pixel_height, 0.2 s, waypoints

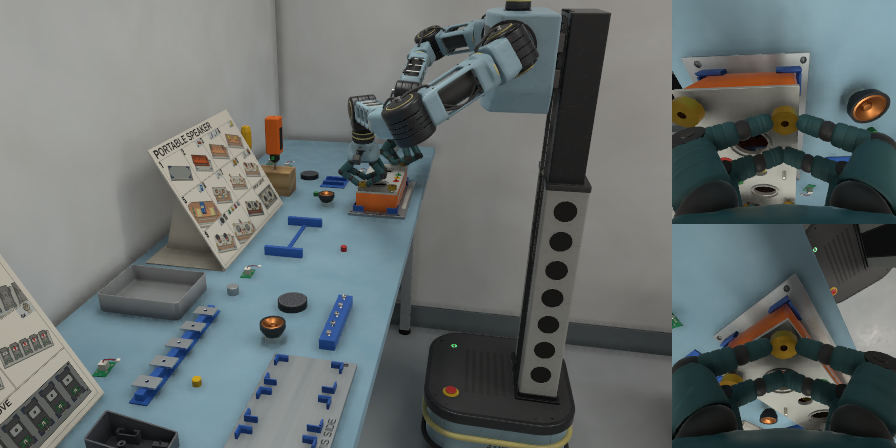R 183 532 1710, -10 99 -9, 68 0 -73, 18, tips 19 -17 108, 19 17 108, -19 5 108, -19 -6 108. L 75 532 1548, 4 99 13, -96 0 27, 18, tips 19 18 108, 19 -17 109, -19 -5 107, -19 5 107. Base. Camera 597, 0 39 92, 100 1 0

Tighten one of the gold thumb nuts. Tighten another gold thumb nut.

R395165066500579501485t500506496i500489493m500492494r500508494 L368185065500578500485t500494496i500511493m500508494r500493494 B500500500
